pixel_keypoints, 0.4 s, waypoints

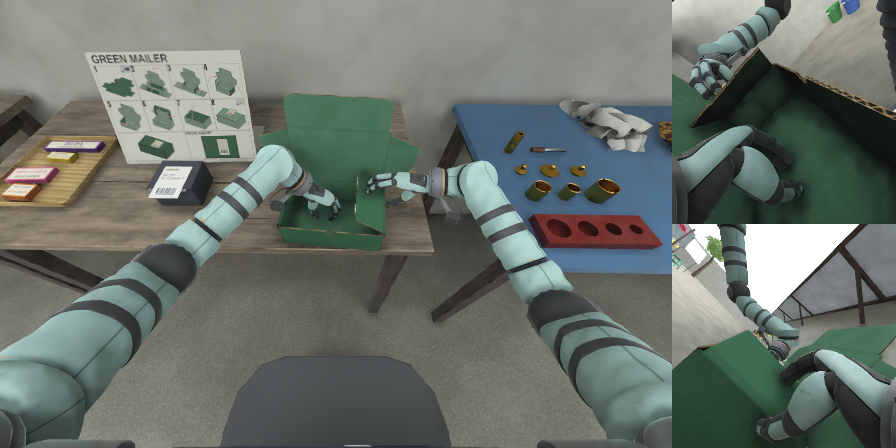R 108 -65 599, -62 35 70, -77 -45 -45, 56, tips 13 5 105, 18 74 105, 4 74 105. L -33 -22 670, 0 56 83, -100 0 0, 22, tips 13 -22 104, 17 -57 105, 4 -56 105. Base. Head 0 48. Camera 1340, 0 -56 -83

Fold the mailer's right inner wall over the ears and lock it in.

R572420513552470516529455541t500501500i500500500m500499500 L485445510482489508494489508t500499500i501499501m500500500 B500500500
